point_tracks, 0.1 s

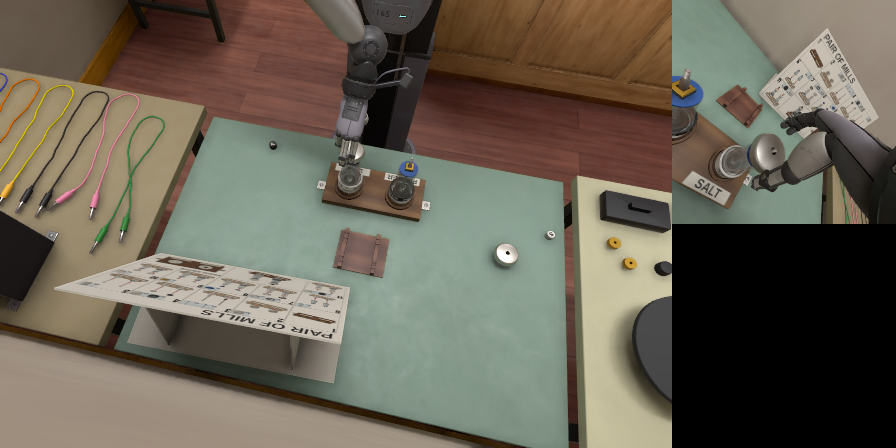R 36 -163 844, -2 40 92, -31 87 -39, 73, tips 13 -4 105, 20 82 105, 5 82 105, -8 34 55. Base. Camera 897, 2 -41 -91
0: (355.8, 108.4, 0.734)
1: (358.3, 128.9, 0.862)
2: (345.2, 163.9, 0.826)
3: (0.013, -0.004, 0.105)
4: (0.020, 0.082, 0.105)
5: (0.005, 0.082, 0.105)
6: (-0.008, 0.034, 0.055)
base: (0.000, 0.000, 0.000)

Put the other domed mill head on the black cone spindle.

0: (357.4, 96.4, 0.702)
1: (359.8, 119.6, 0.830)
2: (346.1, 155.5, 0.794)
5: (0.005, 0.083, 0.105)
